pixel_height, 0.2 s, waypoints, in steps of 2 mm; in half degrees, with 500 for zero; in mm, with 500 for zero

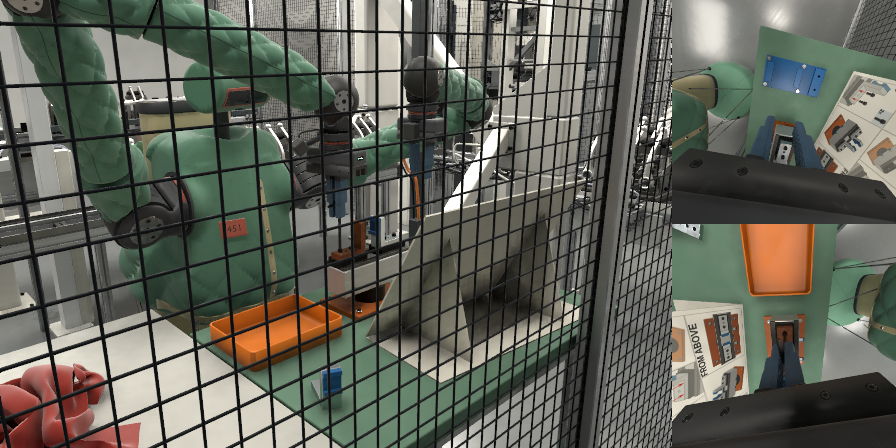R -4 275 1046, 0 100 0, -79 0 62, 4. L 187 244 1255, 0 100 0, 65 0 -76, 25. Camera 1310, -1 28 96, 100 2 0

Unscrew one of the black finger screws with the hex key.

R336210517500513500496 L420171533
